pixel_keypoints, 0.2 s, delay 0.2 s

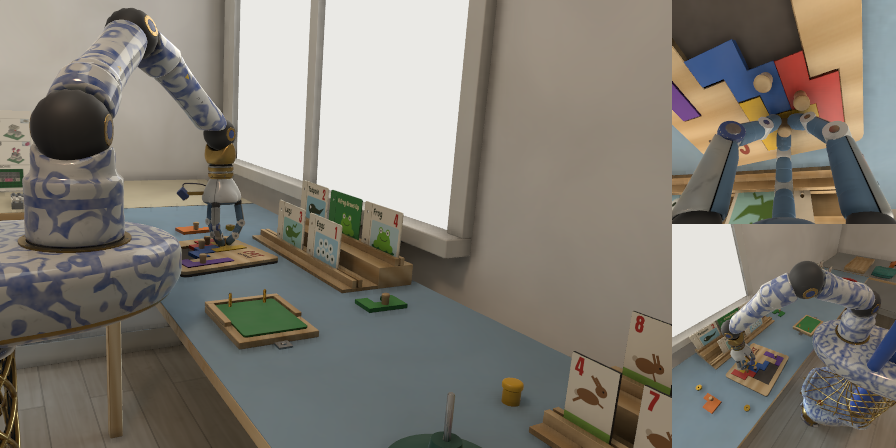R -271 37 1473, 0 98 18, 17 -18 97, 10, tips 0 -12 146, 12 7 146, -11 6 146. Base. Camera 1127, 6 -98 -21

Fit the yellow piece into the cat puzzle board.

R385447500384523497390519502t500497500i502501500m497501500 B500500500
